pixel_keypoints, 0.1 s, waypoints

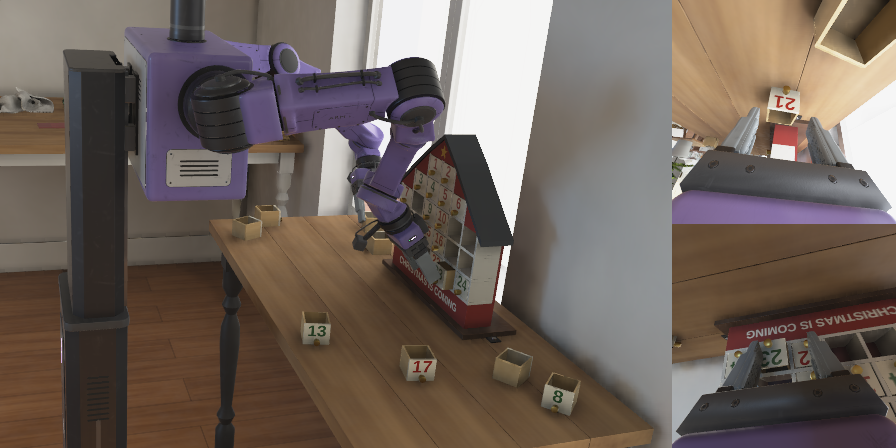R 183 93 1690, 46 75 47, -35 -34 87, 63. L 101 -17 2055, 11 97 -24, 95 -3 32, 66. Base. Camera 1505, 9 -94 -33

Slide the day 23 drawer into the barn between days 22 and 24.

R573500506606576506588553506 L533421500 B500500500
